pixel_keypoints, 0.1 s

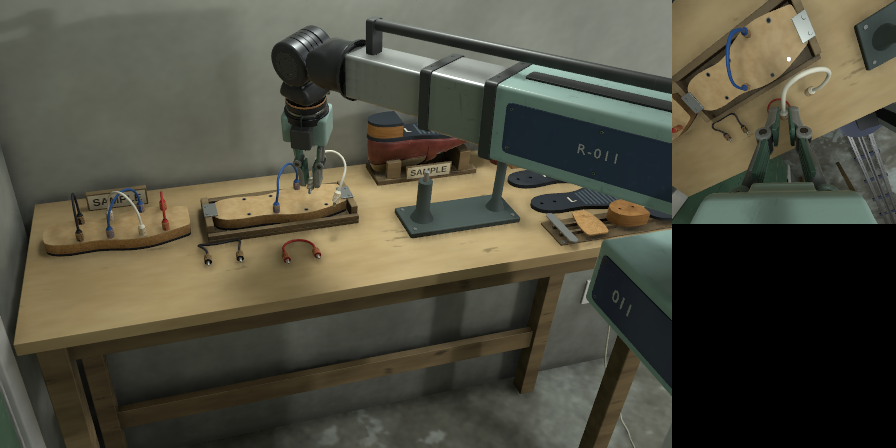R -43 -81 1142, 2 72 70, 98 13 -17, 11. Camera 713, 2 -82 -57

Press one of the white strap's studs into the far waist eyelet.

R452337490457409503469411504
